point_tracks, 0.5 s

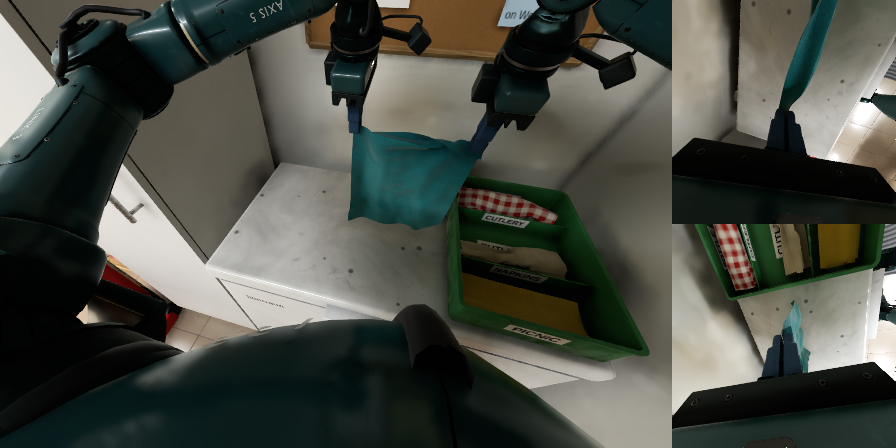R 240 -137 390, 7 47 88, -28 86 -44, 2. L 36 -186 435, 6 48 88, -27 85 -45, 2. Base. Camera 510, 0 -66 -75
0: (524.3, 65.4, 0.285)
1: (477.8, 137.0, 0.395)
2: (477.7, 146.3, 0.386)
10: (355.2, 51.3, 0.329)
11: (352.8, 127.5, 0.430)
12: (355.6, 119.6, 0.440)
base: (0.000, 0.000, 0.000)

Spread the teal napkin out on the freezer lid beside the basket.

0: (536.8, 86.0, 0.247)
1: (482.2, 156.9, 0.359)
2: (482.0, 169.4, 0.349)
10: (343.8, 67.5, 0.293)
11: (344.0, 146.9, 0.393)
12: (347.6, 136.8, 0.404)
